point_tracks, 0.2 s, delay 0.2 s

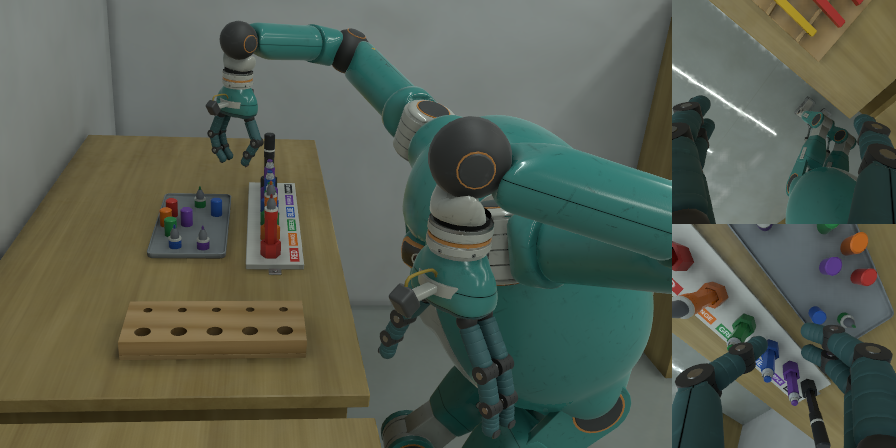R -204 -138 1511, -8 90 42, -86 -28 43, 31, tips 0 -24 145, 12 23 147, -12 24 147. L 105 156 746, -5 91 40, -65 -34 68, 126, tips 0 75 145, 12 -74 147, -12 -74 147. Base. Camera 653, 5 -91 -40
0: (236.2, 97.8, 1.460)
1: (244.7, 158.3, 1.500)
2: (224.7, 152.3, 1.522)
3: (0.000, -0.024, 0.145)
4: (0.012, 0.023, 0.147)
5: (-0.012, 0.024, 0.147)
10: (453.3, 272.3, 0.697)
11: (388.2, 345.5, 0.795)
12: (497.6, 415.6, 0.696)
13: (0.000, 0.075, 0.145)
14: (0.012, -0.074, 0.147)
15: (-0.012, -0.074, 0.147)
base: (0.000, 0.000, 0.000)

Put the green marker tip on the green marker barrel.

0: (217.1, 107.7, 1.521)
1: (227.5, 163.4, 1.574)
2: (203.3, 162.5, 1.565)
4: (0.012, 0.024, 0.146)
10: (453.2, 272.4, 0.697)
11: (388.2, 345.6, 0.795)
12: (497.5, 415.7, 0.696)
